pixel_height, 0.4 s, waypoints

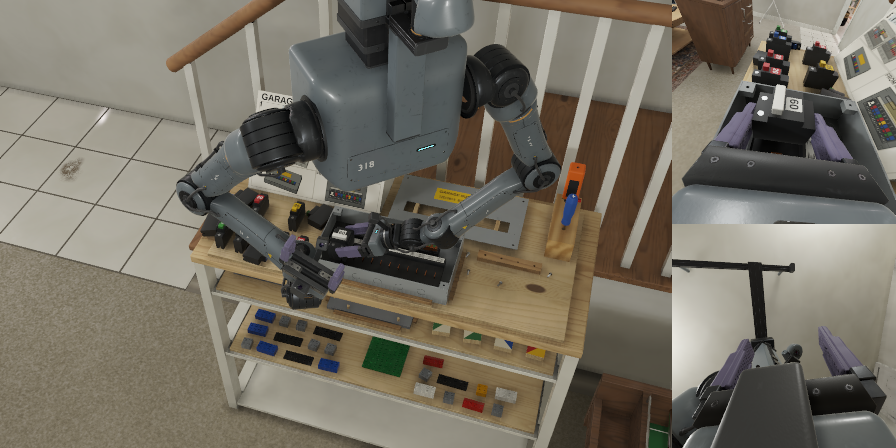R -70 1061 933, 15 -92 -35, 85 30 -43, 94. L -15 1539 1412, -86 42 29, 32 0 95, 76. Base. Camera 1625, -2 72 69, 100 3 0

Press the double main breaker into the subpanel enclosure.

R313257565 L345246064500500500490 B500500500
